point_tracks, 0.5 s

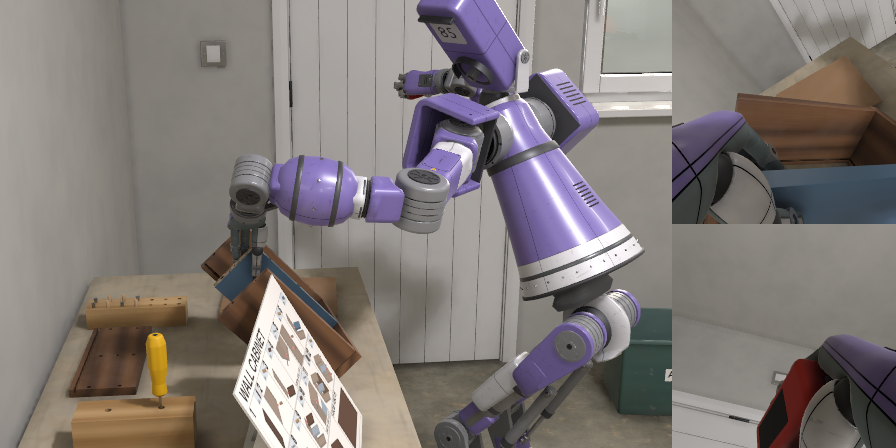R 210 -357 2519, -8 5 100, -99 -14 -7, 33, tips 0 21 122, 24 65 125, 6 74 126, -14 66 121. L -151 82 1701, 1 96 29, 23 29 -93, 11, tips 15 -32 124, 21 -57 125, 4 -58 125, -12 -58 122. Base. Camera 791, -1 -96 -29
0: (419.2, 83.9, 2.400)
1: (421.3, 94.0, 2.521)
2: (402.2, 91.1, 2.517)
3: (0.000, 0.021, 0.122)
4: (0.024, 0.065, 0.125)
5: (0.006, 0.074, 0.126)
6: (-0.014, 0.066, 0.121)
10: (251.4, 205.2, 1.666)
11: (254.7, 270.3, 1.687)
12: (252.2, 264.9, 1.715)
13: (0.015, -0.032, 0.124)
14: (0.021, -0.057, 0.125)
15: (0.004, -0.058, 0.125)
16: (-0.012, -0.058, 0.122)
base: (0.000, 0.000, 0.000)

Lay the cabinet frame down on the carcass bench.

0: (419.2, 83.6, 2.399)
1: (418.6, 93.4, 2.520)
2: (404.9, 91.3, 2.517)
3: (0.013, 0.071, 0.099)
4: (0.020, 0.038, 0.113)
5: (0.006, 0.054, 0.119)
6: (-0.011, 0.058, 0.119)
10: (226.5, 229.7, 1.668)
11: (221.4, 293.6, 1.691)
12: (220.1, 289.7, 1.709)
13: (0.017, -0.056, 0.115)
14: (0.020, -0.043, 0.120)
15: (0.005, -0.054, 0.123)
16: (-0.012, -0.054, 0.120)
